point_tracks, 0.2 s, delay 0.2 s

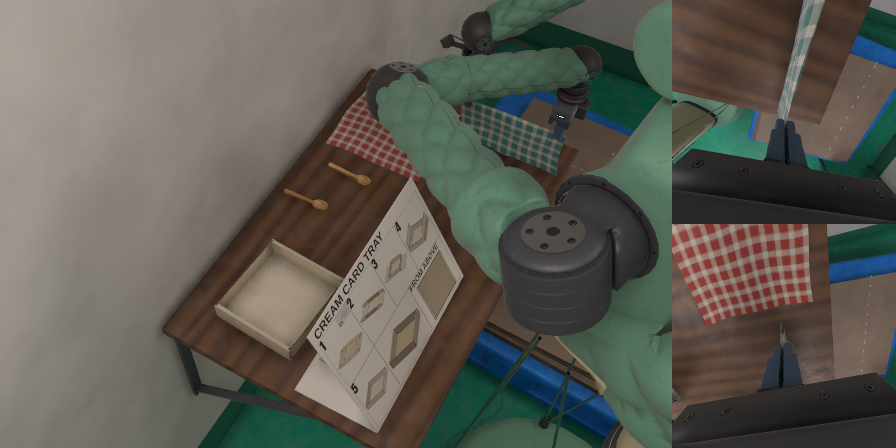R 322 -301 1943, 1 59 81, 49 -71 51, 2. L 520 -213 1876, 0 59 81, 49 -71 51, 2. Base. Camera 1534, -1 -59 -81
0: (475.0, 61.1, 1.846)
1: (466.5, 101.3, 1.937)
2: (470.2, 95.6, 1.949)
10: (569.8, 95.0, 1.779)
11: (559.6, 128.8, 1.882)
12: (556.3, 134.9, 1.870)
base: (0.000, 0.000, 0.000)

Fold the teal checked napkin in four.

0: (470.3, 72.9, 1.849)
1: (463.1, 111.2, 1.944)
2: (467.2, 104.5, 1.955)
10: (564.7, 107.1, 1.783)
11: (556.2, 138.0, 1.889)
12: (552.5, 145.2, 1.877)
